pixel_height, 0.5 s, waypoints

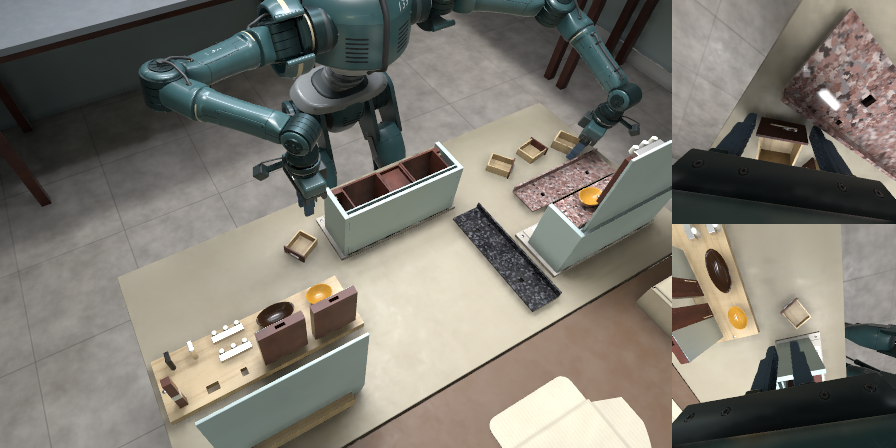R -63 829 655, 0 100 0, -48 0 88, 18. L 707 1023 1029, -17 98 12, -59 -1 -80, 74. Base. Camera 1039, 0 81 59, 100 0 0

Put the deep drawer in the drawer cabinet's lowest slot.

R305205210500500500500 L576146017500499500481
